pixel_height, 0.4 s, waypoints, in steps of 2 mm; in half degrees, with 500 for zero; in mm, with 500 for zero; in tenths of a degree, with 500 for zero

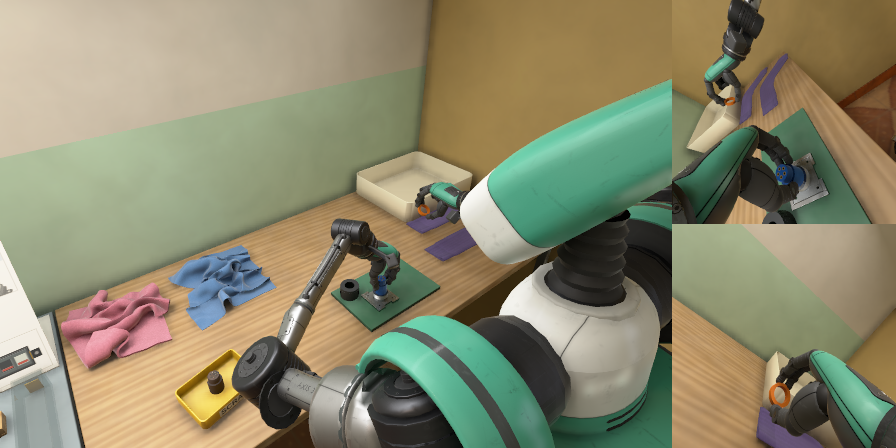R 248 612 990, -32 83 46, -47 -56 68, 28, tips 15 25 124, 24 68 125, 7 68 124, -10 43 56, -22 42 51. L 103 664 741, -3 100 3, -74 0 -67, 23, tips 15 -24 125, 23 -61 125, 7 -62 125, -10 -42 56, -22 -42 51. Base. Camera 1530, -1 55 83, 100 2 0

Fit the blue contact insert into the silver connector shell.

R424208459500500500485t501514497i499492498m499494498r500500500l500500500 L382283428500500500485t500485497i499505498m500508497r500500501l501500500
